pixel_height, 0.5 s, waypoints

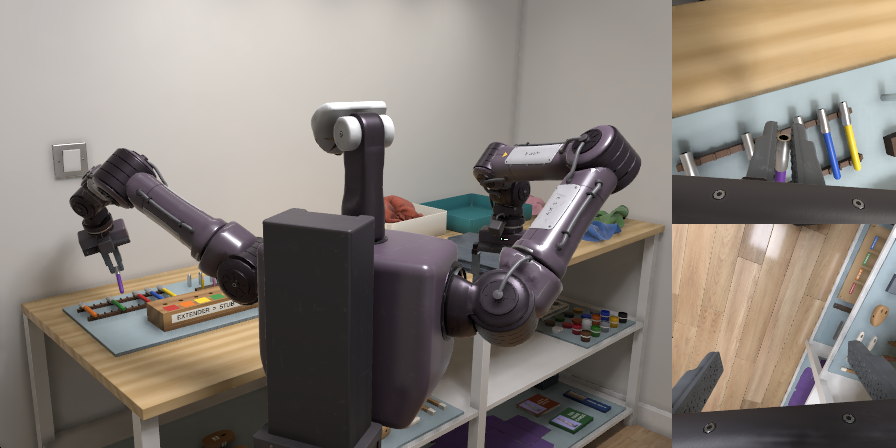R 363 480 1386, 0 100 0, -91 0 41, 110. L -551 520 1628, 10 91 41, 92 -25 31, 11. Base. Camera 621, 0 24 97, 100 0 0

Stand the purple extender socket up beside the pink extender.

R503283141500500500500 L150249139554537495489 B500500500
